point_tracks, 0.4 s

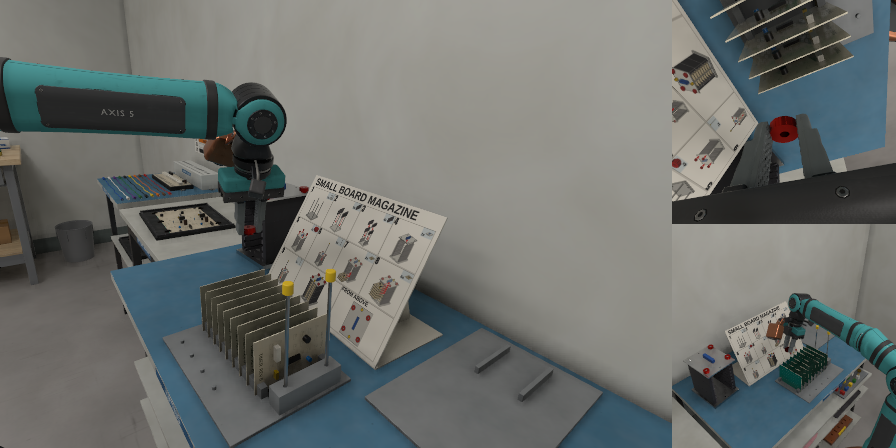R -170 4 740, -18 82 55, -87 13 -48, 24. Base. Camera 463, 4 -95 -32
0: (251.6, 170.2, 0.675)
1: (259.1, 223.7, 0.751)
2: (236.8, 226.7, 0.730)
base: (0.000, 0.000, 0.000)

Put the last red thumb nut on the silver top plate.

0: (269.9, 148.9, 0.797)
1: (267.5, 197.0, 0.869)
2: (254.3, 199.3, 0.845)
